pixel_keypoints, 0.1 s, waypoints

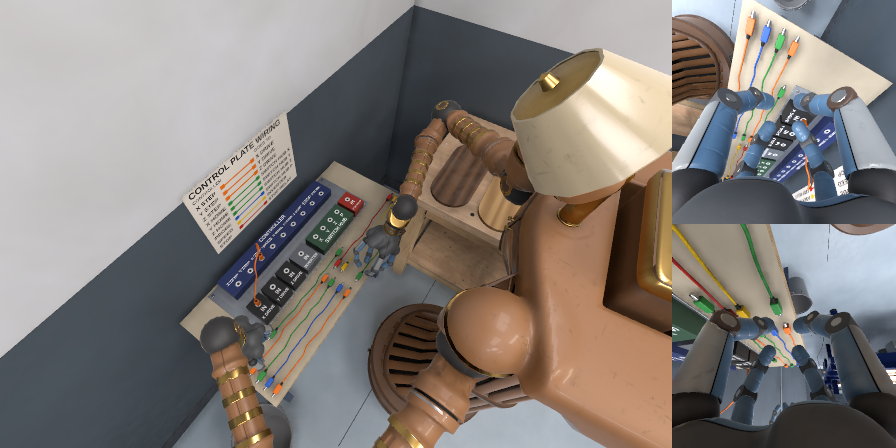R 118 155 1238, -37 74 56, -2 60 -80, 42, tips 0 -31 179, 31 0 179, 0 31 179, -31 0 179. L -246 356 975, 1 41 91, -82 53 -22, 42, tips 0 31 179, 31 0 179, 0 -31 179, -30 0 179. Base. Camera 1221, -1 -54 -84

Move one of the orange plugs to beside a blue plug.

R545529508530555505531569512t500501500i500500500m500500500r500500500 L409699493409714492429699489t500500500i500500499m500500500r500500500 B500500500
